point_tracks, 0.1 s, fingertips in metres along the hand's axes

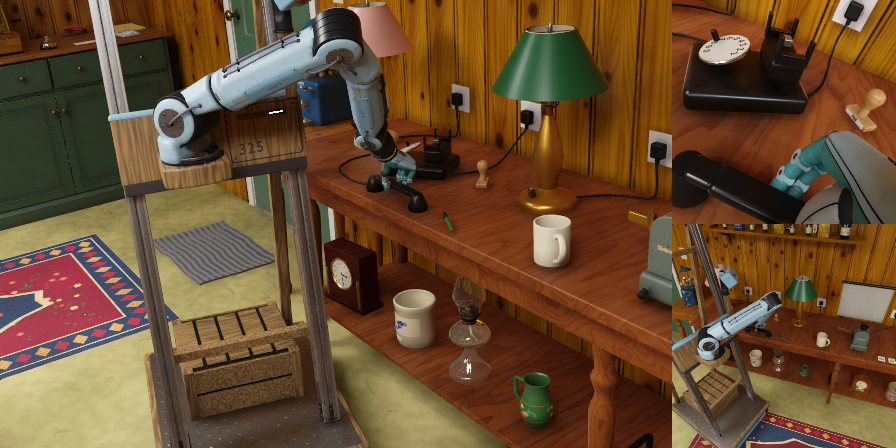R 159 -107 2257, -9 78 62, 85 -27 46, 24, tips 15 26 124, 22 65 126, 4 64 125, -10 42 57, -22 41 52. Camera 1576, -8 -92 -38
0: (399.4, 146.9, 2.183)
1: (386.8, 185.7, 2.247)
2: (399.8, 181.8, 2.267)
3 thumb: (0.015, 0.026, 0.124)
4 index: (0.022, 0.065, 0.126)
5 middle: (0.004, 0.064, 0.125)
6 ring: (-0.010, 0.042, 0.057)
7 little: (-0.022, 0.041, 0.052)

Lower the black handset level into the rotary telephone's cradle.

0: (399.3, 138.4, 2.176)
1: (389.1, 176.8, 2.244)
2: (397.9, 174.4, 2.257)
3 thumb: (0.019, 0.064, 0.108)
4 index: (0.020, 0.043, 0.118)
5 middle: (0.005, 0.046, 0.117)
7 little: (-0.021, 0.041, 0.052)
